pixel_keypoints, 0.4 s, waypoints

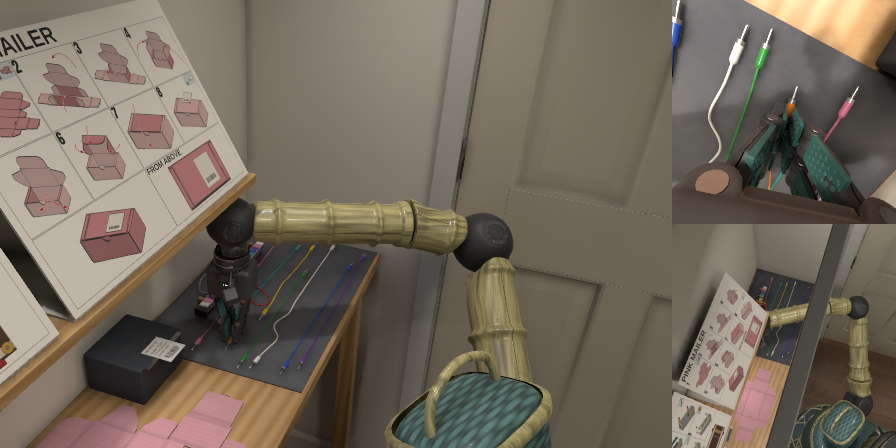R -193 198 1168, -6 88 48, -98 -14 14, 6. Base. Camera 763, 6 -87 -48

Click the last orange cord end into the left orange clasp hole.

R401563509406643509397639509
